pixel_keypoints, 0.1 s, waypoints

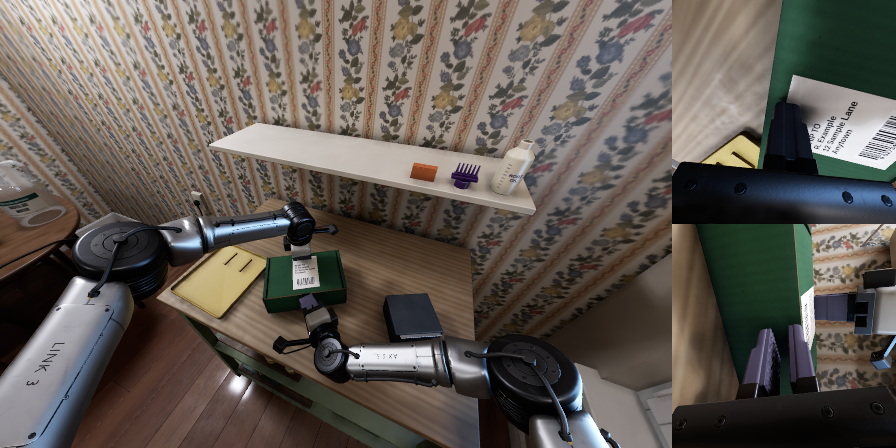R -77 217 615, -44 -42 79, -9 -86 -50, 12. L -105 99 710, -3 63 77, 16 77 -62, 0. Base. Camera 634, 0 -76 -65

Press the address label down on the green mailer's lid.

R488667509472620509470608509 L464523474467560476467552477 B501500500
